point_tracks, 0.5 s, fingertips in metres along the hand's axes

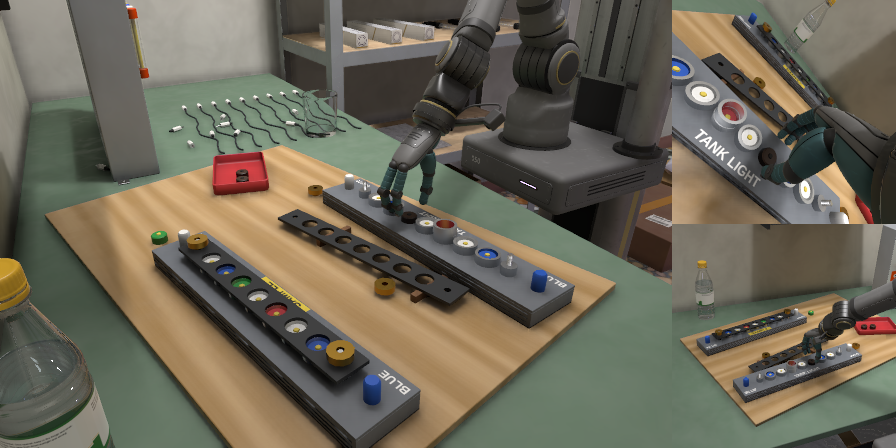R 113 -32 780, 3 88 47, -81 29 -50, 42, tips 12 12 105, 18 66 106, 3 67 106. Base. Camera 411, -3 -88 -47
0: (412.3, 124.7, 0.724)
1: (424.1, 196.3, 0.796)
2: (393.8, 207.5, 0.765)
3 thumb: (0.012, 0.012, 0.105)
4 index: (0.018, 0.066, 0.106)
5 middle: (0.003, 0.067, 0.106)
base: (0.000, 0.000, 0.000)

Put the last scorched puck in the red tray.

0: (412.4, 136.3, 0.732)
1: (419.9, 207.3, 0.801)
2: (396.7, 215.9, 0.777)
3 thumb: (0.012, 0.020, 0.105)
4 index: (0.018, 0.058, 0.106)
5 middle: (0.004, 0.059, 0.106)
